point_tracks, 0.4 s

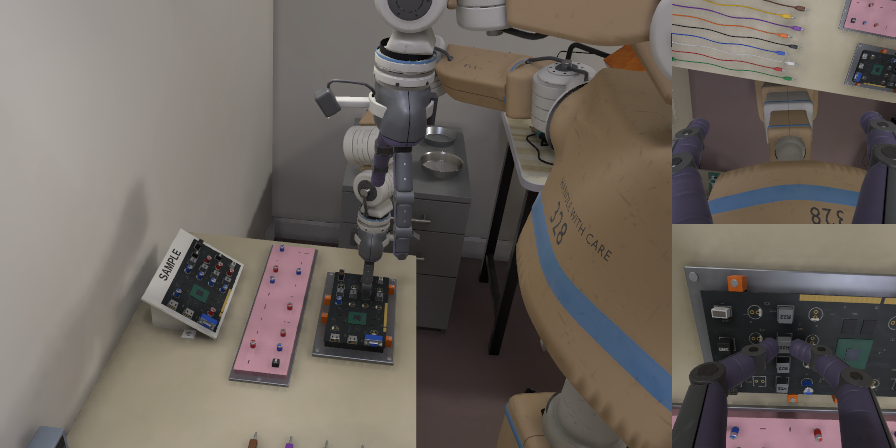R 60 126 1300, -6 84 54, -10 53 -84, 7, tips 0 -12 145, 0 12 146. L 59 -18 736, -5 84 54, -11 -54 84, 126, tips 0 75 146, 0 -74 147. Base. Camera 848, 6 -84 -54
0: (370.9, 236.7, 1.236)
1: (366.1, 283.4, 1.312)
2: (365.3, 291.8, 1.289)
3: (0.000, -0.012, 0.145)
4: (0.000, 0.012, 0.146)
10: (399.4, 105.5, 0.672)
11: (377.5, 175.4, 0.798)
12: (400.3, 244.1, 0.675)
13: (0.000, 0.075, 0.146)
14: (0.000, -0.074, 0.147)
base: (0.000, 0.000, 0.000)

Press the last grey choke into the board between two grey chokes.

0: (370.7, 238.1, 1.238)
1: (365.9, 285.7, 1.311)
2: (365.2, 291.9, 1.294)
3: (0.000, -0.003, 0.142)
4: (0.000, -0.001, 0.140)
10: (399.2, 105.5, 0.672)
11: (377.5, 175.4, 0.798)
12: (400.3, 244.0, 0.675)
